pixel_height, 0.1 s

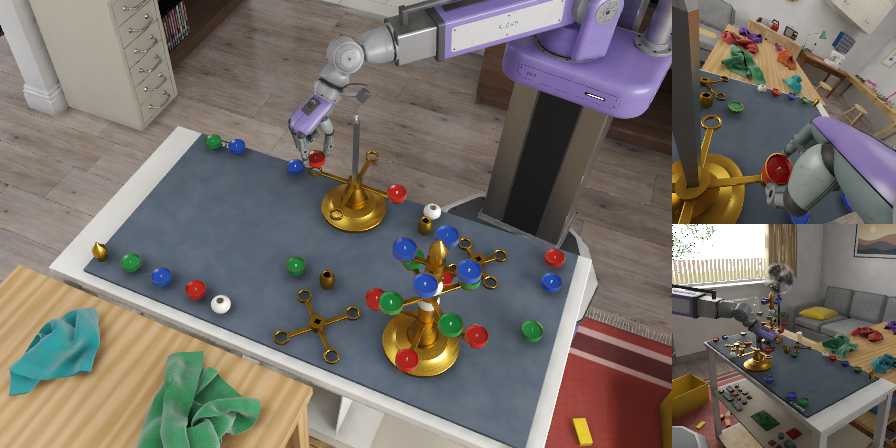R -46 1025 1082, 9 98 -15, -84 0 -54, 17, tips 15 19 122, 15 69 123, 7 32 70, -8 28 65, -17 31 56. Base. Camera 1163, 0 76 65, 100 0 0

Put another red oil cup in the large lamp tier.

R313156137500500500485t500511498i501489497m500500500r500500499l500500501 B500500500
